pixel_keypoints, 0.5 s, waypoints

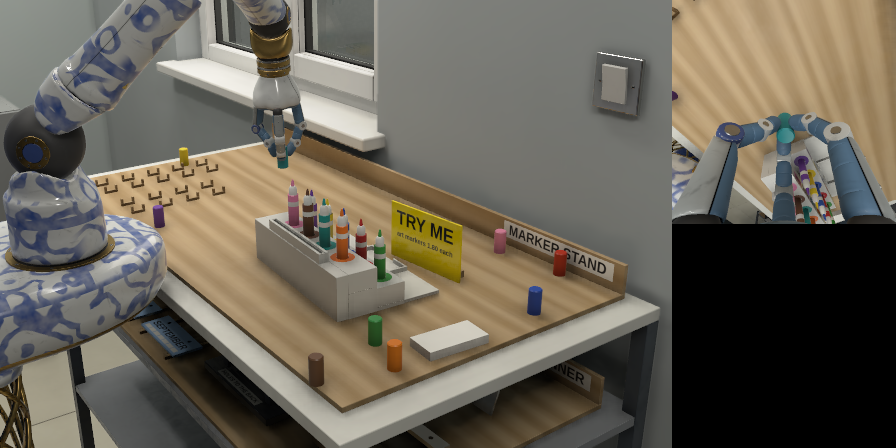R -102 -137 1599, 5 90 44, 90 15 -41, 13, tips 0 -13 146, 13 7 146, -14 8 146. Base. Camera 612, -2 -93 -37

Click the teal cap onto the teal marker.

R462291376461396377471398380t500518490i477489485m523487485 B500500500
